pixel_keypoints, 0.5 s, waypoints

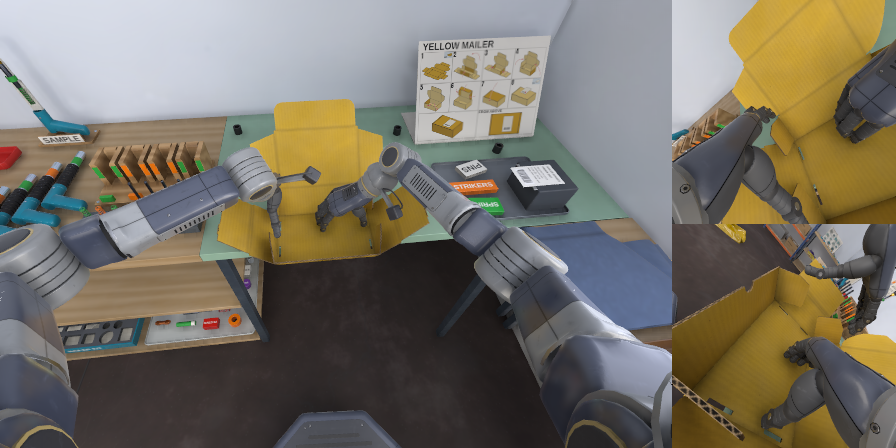R 17 3 795, -3 53 85, -99 9 -9, 92, tips 15 -8 124, 19 99 125, 4 98 125, -12 99 122, -28 99 105. L -139 -31 723, 1 65 76, 15 75 -64, 96, tips 15 36 106, 21 -130 107, 4 -130 108, -13 -131 104, -31 -125 83. Base. Camera 1398, 0 -62 -78

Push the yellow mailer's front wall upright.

R509466515524503512488509513t500505501i502499501m500500500r500500500l500500500 L433423515442508510441458511t500500500m500500500r500499500l500500500 B500500500
